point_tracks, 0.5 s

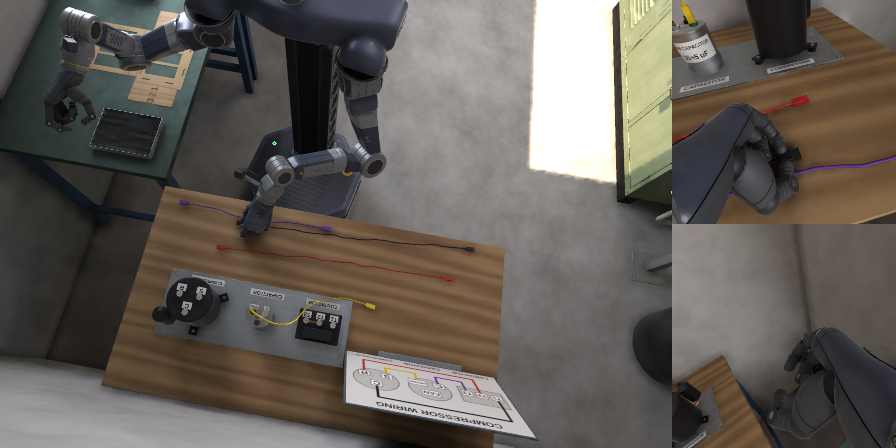R -620 -228 1118, 31 86 41, -89 41 -18, 13, tips 17 27 107, 18 67 108, 6 44 74, -10 40 66, -21 39 59. L -288 2 1426, -51 23 83, 10 -94 33, 1, tips 18 -34 106, 19 -57 108, 7 -44 68, -10 -40 60, -21 -40 54. Base. Camera 1360, 5 -32 -95
0: (50.6, 79.6, 1.069)
1: (85.1, 126.0, 1.121)
2: (71.5, 131.1, 1.115)
3: (0.017, 0.027, 0.107)
4: (0.018, 0.067, 0.108)
5: (0.006, 0.044, 0.074)
6: (-0.010, 0.040, 0.066)
7: (-0.021, 0.039, 0.059)
10: (256.2, 214.0, 1.327)
11: (242.3, 220.5, 1.430)
12: (241.1, 227.0, 1.423)
13: (0.018, -0.034, 0.106)
14: (0.019, -0.057, 0.108)
15: (0.007, -0.044, 0.068)
16: (-0.010, -0.040, 0.060)
17: (-0.021, -0.040, 0.054)
base: (0.000, 0.000, 0.000)

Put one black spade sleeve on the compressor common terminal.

0: (50.6, 79.7, 1.069)
1: (85.1, 126.2, 1.121)
2: (71.5, 131.2, 1.115)
10: (254.7, 210.5, 1.300)
11: (240.8, 217.6, 1.403)
12: (239.7, 223.8, 1.397)
13: (0.020, -0.053, 0.095)
14: (0.022, -0.039, 0.096)
15: (0.007, -0.045, 0.063)
16: (-0.011, -0.042, 0.057)
17: (-0.021, -0.041, 0.052)
